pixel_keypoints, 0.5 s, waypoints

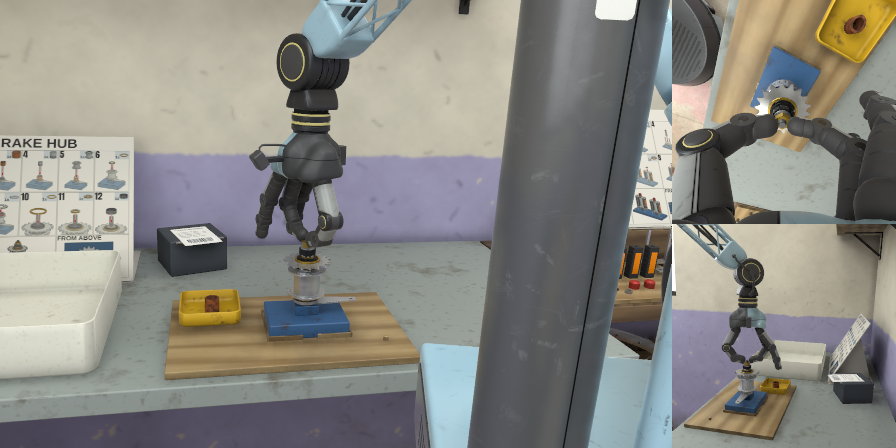R -47 27 972, -5 96 27, -56 -25 79, 9, tips 0 -19 158, 30 96 175, 0 14 160, -30 95 176. Camera 453, 4 -96 -27

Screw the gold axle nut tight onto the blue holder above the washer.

R475414501469526503474522498t500506497i500499500m500490495r500500500
